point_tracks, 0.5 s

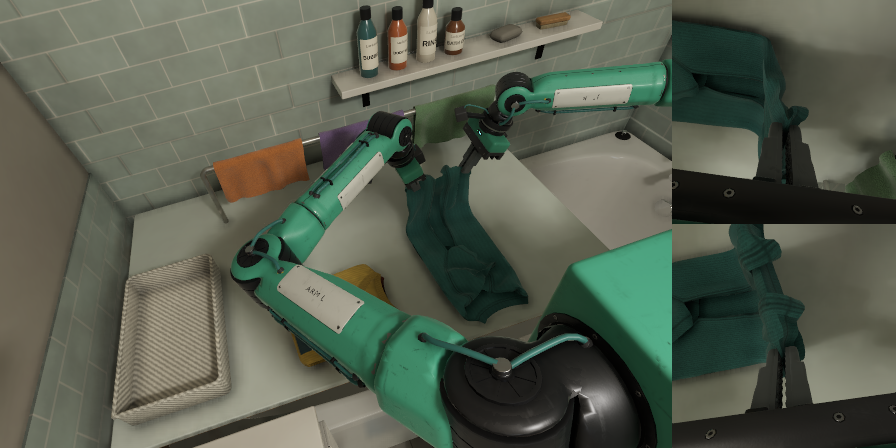R 325 -144 968, -24 62 75, -26 -78 57, 5. L 192 -97 947, 41 43 80, -34 -75 57, 5. Base. Camera 820, -13 -66 -74
0: (490.3, 127.0, 0.879)
1: (466.8, 169.1, 0.961)
2: (462.4, 162.2, 0.975)
10: (399.8, 155.6, 0.851)
11: (410.8, 180.1, 0.954)
12: (415.4, 187.0, 0.940)
base: (0.000, 0.000, 0.000)

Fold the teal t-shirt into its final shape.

0: (502.9, 137.7, 0.842)
1: (475.9, 178.5, 0.929)
2: (471.9, 171.5, 0.941)
10: (410.5, 166.9, 0.814)
11: (419.5, 189.8, 0.920)
12: (423.9, 196.5, 0.908)
